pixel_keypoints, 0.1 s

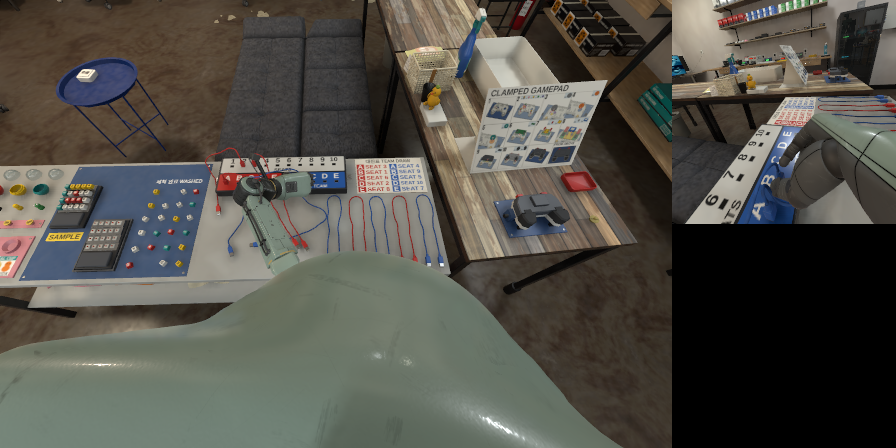R -128 -167 980, -2 -25 97, 100 -3 1, 10, tips 19 35 149, 21 77 150, 8 53 89, -13 48 79. Base. Camera 860, 0 -47 -88

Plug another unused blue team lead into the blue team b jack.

R460432488458429490469428490t500498500i500501500m500500500r500500500 B500500500
